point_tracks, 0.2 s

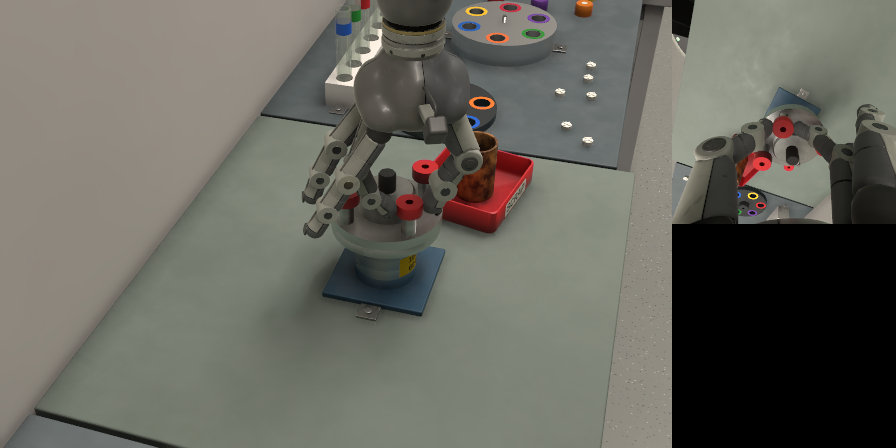R 77 -28 967, 2 80 60, -99 9 -8, 25, tips 0 -26 176, 30 103 173, 0 22 177, -30 100 174. Camera 711, -2 -79 -61
0: (410.5, 97.3, 0.894)
1: (428.3, 194.9, 0.968)
2: (386.7, 198.6, 0.965)
3: (0.000, -0.026, 0.176)
4: (0.030, 0.103, 0.173)
5: (0.000, 0.022, 0.177)
6: (-0.030, 0.100, 0.174)

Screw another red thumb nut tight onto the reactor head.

0: (410.2, 97.0, 0.893)
1: (430.3, 194.6, 0.967)
2: (384.1, 198.6, 0.963)
3: (0.000, -0.029, 0.176)
4: (0.030, 0.104, 0.173)
5: (0.000, 0.025, 0.177)
6: (-0.030, 0.103, 0.173)
